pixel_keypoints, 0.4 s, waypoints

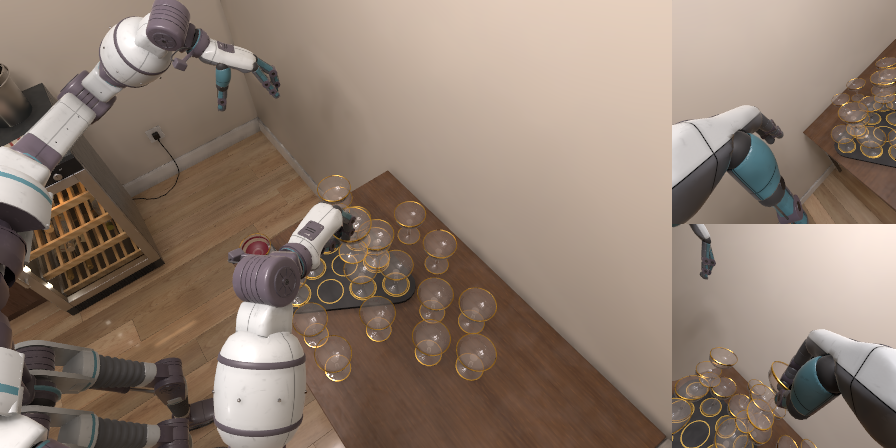R 2 25 923, 35 21 91, 46 -89 3, 0, tips 21 44 152, 25 64 154, 5 62 153. L -227 -327 1143, 10 57 81, -95 29 -9, 119, tips 21 13 152, 30 -130 154, 6 -130 154. Camera 1123, -11 -57 -81

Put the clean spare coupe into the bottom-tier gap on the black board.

R468456572486481566489469567t502525491i503483492m501492496 L399250500386322500438300500
